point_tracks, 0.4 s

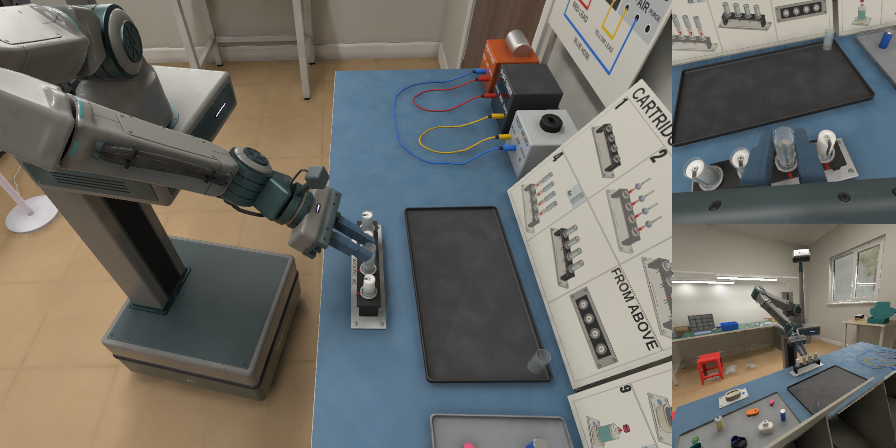R 47 38 683, 82 48 32, -19 75 -63, 20. Base. Camera 652, -4 -65 -76
0: (301.7, 210.4, 0.645)
1: (365.4, 236.9, 0.695)
2: (361.8, 255.9, 0.670)
base: (0.000, 0.000, 0.000)

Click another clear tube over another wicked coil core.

0: (303.2, 219.3, 0.660)
1: (364.5, 249.2, 0.705)
2: (362.7, 258.7, 0.692)
